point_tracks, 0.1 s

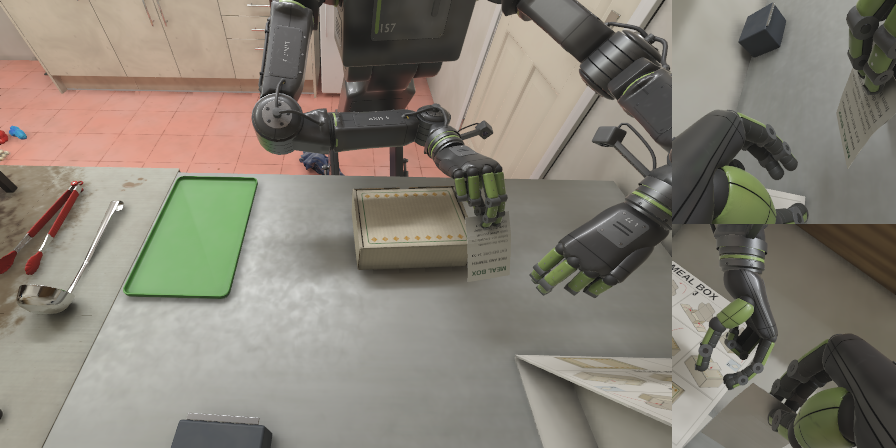R 250 -7 532, 18 98 -1, 15 -4 -99, 0, tips 15 42 123, 24 53 125, 5 52 125, -10 43 56, -22 41 51. L 331 78 491, -1 64 77, 88 -36 31, 29, tips 15 -25 124, 24 -69 125, 6 -68 125, -10 -40 66, -21 -39 60. Base. Camera 588, 1 -63 -77
0: (473.8, 147.4, 0.533)
1: (483.2, 219.2, 0.542)
2: (490.7, 218.6, 0.522)
3: (0.015, 0.042, 0.123)
4: (0.024, 0.053, 0.125)
5: (0.005, 0.052, 0.125)
6: (-0.010, 0.043, 0.056)
7: (-0.022, 0.041, 0.051)
10: (604.3, 224.8, 0.398)
11: (563.1, 268.1, 0.498)
12: (541.7, 281.4, 0.483)
13: (0.015, -0.025, 0.124)
14: (0.024, -0.069, 0.125)
15: (0.006, -0.068, 0.125)
16: (-0.010, -0.040, 0.066)
17: (-0.021, -0.039, 0.060)
base: (0.000, 0.000, 0.000)

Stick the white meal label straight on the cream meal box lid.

0: (474.1, 148.4, 0.533)
1: (483.5, 220.3, 0.542)
2: (491.1, 219.7, 0.522)
3: (0.015, 0.059, 0.116)
4: (0.022, 0.045, 0.122)
5: (0.006, 0.042, 0.119)
6: (-0.010, 0.043, 0.055)
7: (-0.021, 0.041, 0.051)
10: (604.5, 226.4, 0.398)
11: (563.4, 269.4, 0.498)
12: (542.0, 282.7, 0.483)
15: (0.006, -0.069, 0.125)
17: (-0.021, -0.039, 0.059)
base: (-0.005, 0.000, -0.007)
